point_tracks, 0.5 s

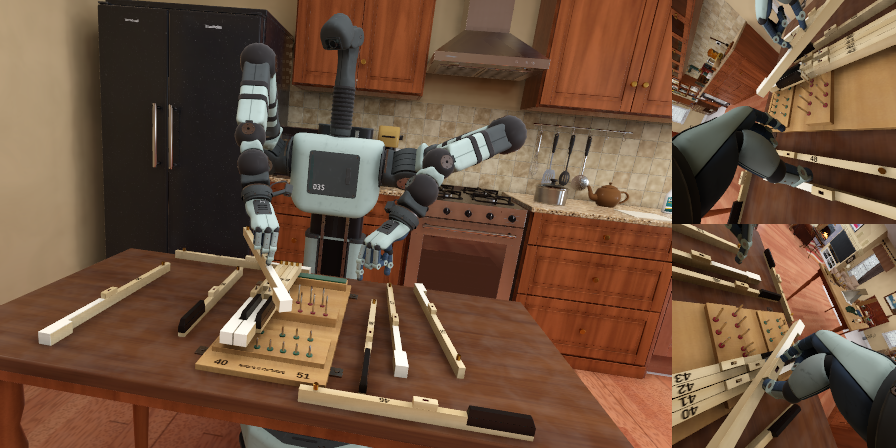R -147 67 852, -11 96 25, 41 28 -87, 18, tips 13 18 104, 12 61 106, 6 36 58, -8 28 56. L 80 103 853, -10 97 23, 79 -6 60, 43, tips 12 -2 104, 13 -77 105, 6 -37 62, -9 -34 55. Base. Camera 410, 10 -97 -23
0: (268.9, 199.2, 0.821)
1: (262.8, 251.9, 0.868)
2: (267.6, 258.2, 0.835)
3: (0.013, 0.018, 0.104)
4: (0.012, 0.061, 0.106)
5: (0.006, 0.036, 0.058)
6: (-0.008, 0.028, 0.056)
10: (380.0, 216.4, 0.825)
11: (383.7, 269.9, 0.872)
12: (361.7, 274.0, 0.834)
13: (0.012, -0.002, 0.104)
14: (0.013, -0.077, 0.105)
15: (0.006, -0.037, 0.062)
16: (-0.009, -0.034, 0.055)
base: (0.000, 0.000, 0.000)

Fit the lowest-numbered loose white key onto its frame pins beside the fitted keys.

0: (286.8, 207.3, 0.802)
1: (284.2, 262.3, 0.844)
2: (281.5, 266.2, 0.821)
3: (0.014, 0.032, 0.100)
4: (0.014, 0.047, 0.103)
10: (380.3, 216.5, 0.825)
11: (384.0, 270.0, 0.872)
12: (361.9, 274.1, 0.834)
14: (0.013, -0.078, 0.105)
